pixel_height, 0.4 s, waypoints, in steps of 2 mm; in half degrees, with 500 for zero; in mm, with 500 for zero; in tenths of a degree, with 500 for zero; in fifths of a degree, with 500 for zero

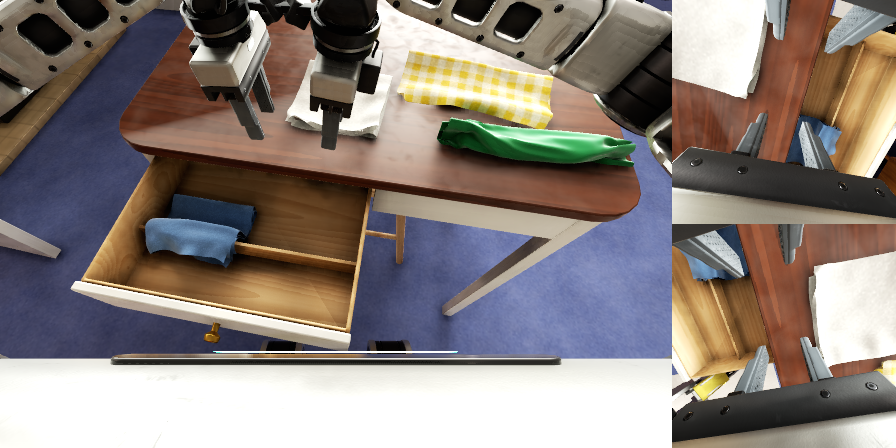R -5 316 324, -10 99 3, 18 -1 98, 44. L -109 317 343, 10 99 -1, -17 1 -99, 44. Base. Head 0 62. Camera 1185, 0 88 47, 100 0 0

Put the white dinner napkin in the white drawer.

R364110425499500500500 L299100425499500500500 B500500500 E500499
